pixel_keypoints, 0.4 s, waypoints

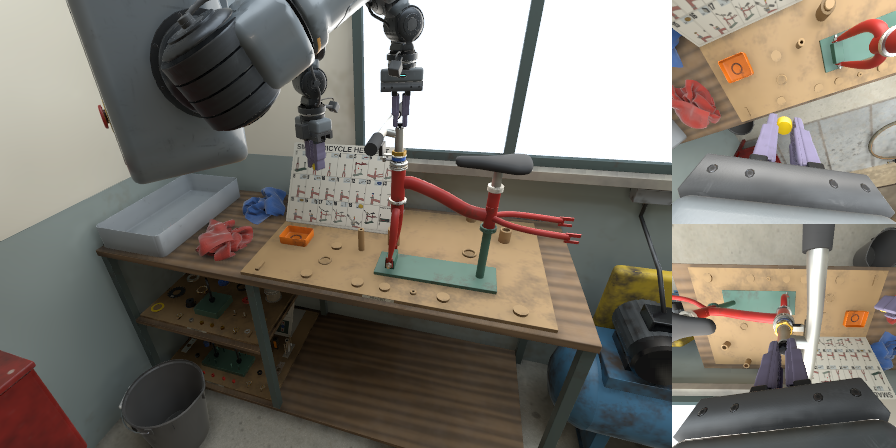R 157 -252 894, 6 86 51, -99 -2 14, 11. L -53 -163 982, 5 86 50, 66 35 -67, 21. Base. Camera 698, -6 -86 -50

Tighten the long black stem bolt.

R564266500571345500554345500 L476342500482409507477407493 B500500500
